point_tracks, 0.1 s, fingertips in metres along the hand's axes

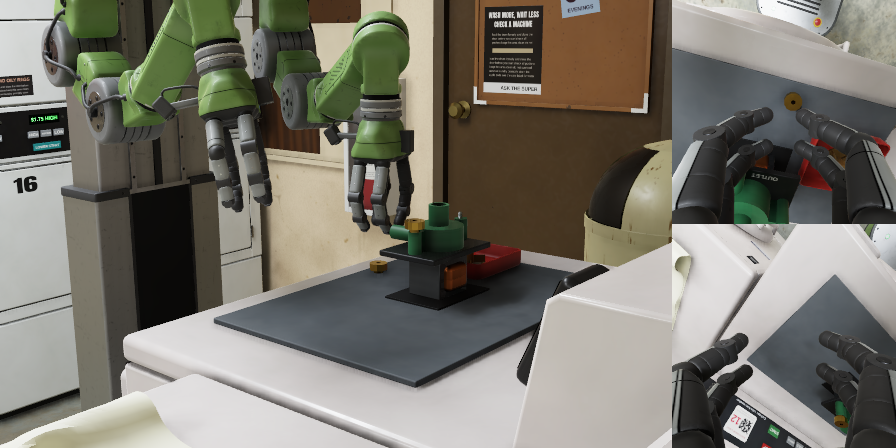R -106 -34 1079, 20 98 -3, 2 3 100, 68, tips 18 -42 147, 18 42 147, -18 42 146, -18 -42 147. L 67 -5 1326, 2 98 22, 49 -20 85, 21, tips 18 19 147, 18 -19 147, -18 -19 147, -18 19 147. Base. Camera 378, -2 -98 -22
0: (226.8, 96.0, 1.082)
1: (241.7, 192.0, 1.035)
2: (250.1, 196.5, 1.123)
3 thumb: (0.018, -0.042, 0.147)
4 index: (0.018, 0.042, 0.147)
5 middle: (-0.018, 0.042, 0.146)
6 ring: (-0.018, -0.042, 0.147)
10: (380.4, 137.8, 1.300)
11: (387.0, 216.7, 1.344)
12: (374.4, 222.2, 1.309)
13 thumb: (0.018, 0.019, 0.147)
14 index: (0.018, -0.019, 0.147)
15 middle: (-0.018, -0.019, 0.147)
16 ring: (-0.018, 0.019, 0.147)
base: (0.000, 0.000, 0.000)

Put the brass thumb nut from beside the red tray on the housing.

0: (226.7, 95.5, 1.083)
1: (241.7, 191.3, 1.035)
2: (250.1, 195.9, 1.123)
3 thumb: (0.018, -0.043, 0.147)
6 ring: (-0.018, -0.043, 0.147)
10: (377.0, 151.8, 1.321)
11: (379.7, 228.8, 1.367)
12: (375.1, 235.1, 1.327)
14 index: (0.018, -0.018, 0.146)
